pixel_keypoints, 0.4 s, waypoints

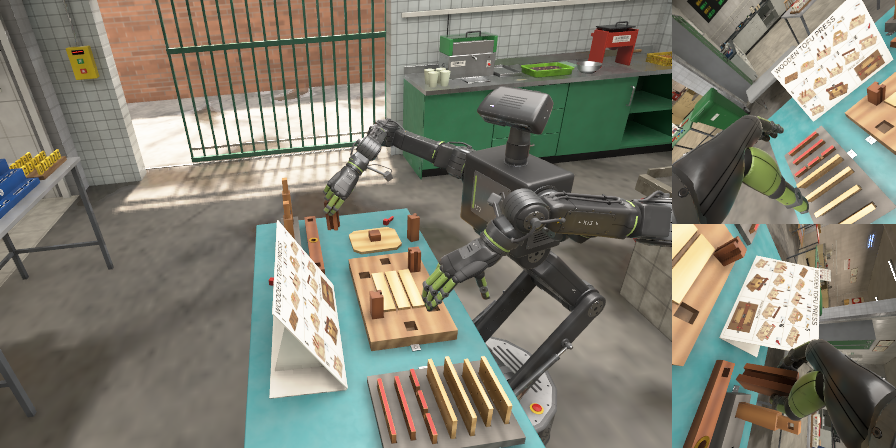R -16 -51 1440, -51 64 57, -30 49 -82, 28, tips 15 23 124, 24 66 125, 6 67 126, -10 43 56, -22 42 51. L 244 146 909, 6 87 49, 100 -6 -1, 96, tips 15 12 123, 21 -106 124, 4 -106 125, -13 -107 122, -28 -104 102. Base. Camera 903, -6 -87 -49

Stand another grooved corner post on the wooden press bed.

R540470487518510471519518477t501520495i499493498m499488496r500500500l500500500 L623531500 B500500500
